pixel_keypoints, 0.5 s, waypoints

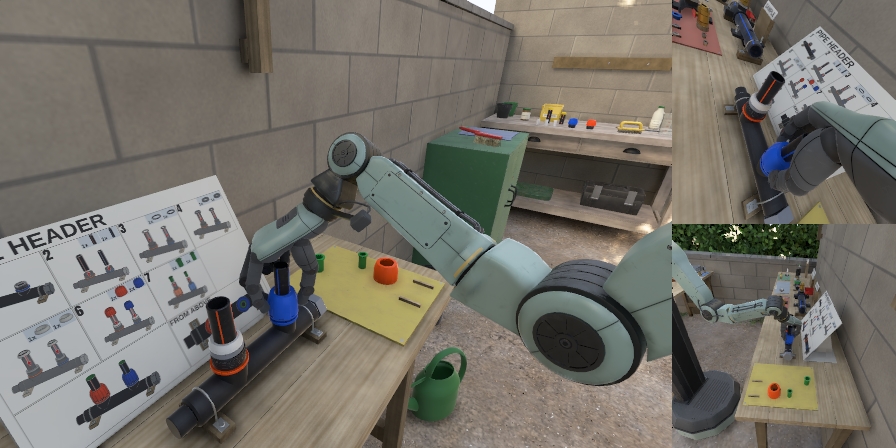R -91 125 590, -1 91 42, -99 5 -15, 43, tips 19 24 149, 31 87 150, 8 86 150, -13 48 74. Base. Camera 475, 2 -90 -43

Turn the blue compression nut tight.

R442514501456615472435600528t502525494i498487497m500487496r500501495 B500500500
